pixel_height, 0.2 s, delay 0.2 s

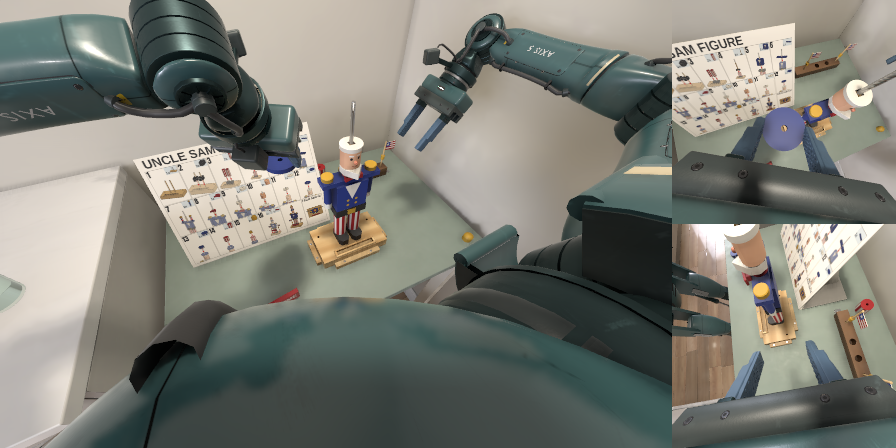R 180 290 491, -51 83 -23, -42 -1 91, 59. L -97 227 320, 6 82 56, 99 1 -11, 53. Base. Head -29 52. Camera 575, 0 78 62, 100 0 0

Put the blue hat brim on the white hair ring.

R411137284 L306109424501527500490 B500500500
